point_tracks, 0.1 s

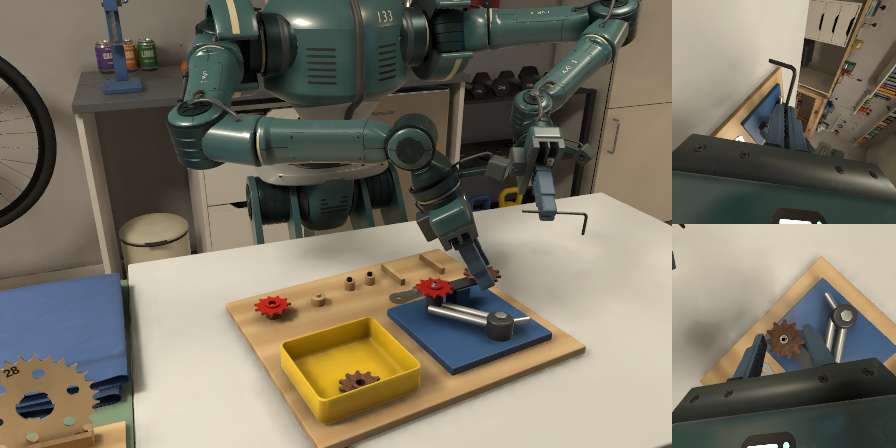R 203 63 831, 50 81 30, -10 40 -91, 50. L 312 -21 882, -8 80 -59, -5 -59 -80, 3. Base. Camera 1271, -1 -91 -41
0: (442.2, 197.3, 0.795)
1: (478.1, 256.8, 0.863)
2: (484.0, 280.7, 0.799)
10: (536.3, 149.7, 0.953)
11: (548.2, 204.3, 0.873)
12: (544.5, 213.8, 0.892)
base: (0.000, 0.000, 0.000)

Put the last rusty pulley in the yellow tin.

0: (442.3, 194.0, 0.793)
1: (478.6, 255.2, 0.857)
2: (483.8, 275.9, 0.802)
10: (536.3, 149.6, 0.953)
11: (548.0, 204.8, 0.874)
12: (544.7, 213.2, 0.890)
